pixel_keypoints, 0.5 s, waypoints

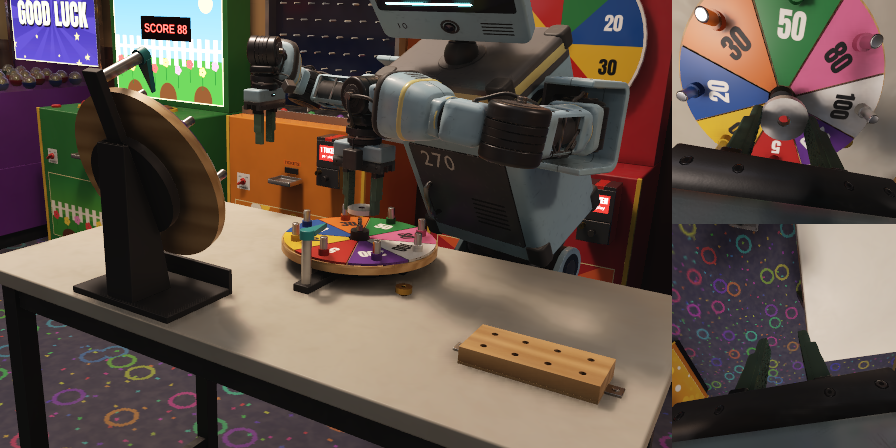R -174 -210 1732, -3 96 28, -49 23 -84, 34. L 49 -34 1340, -3 96 29, 78 20 -59, 49. Base. Camera 1304, 3 -96 -29

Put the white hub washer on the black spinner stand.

R429297500 L526378503536476505511468501 B500500500
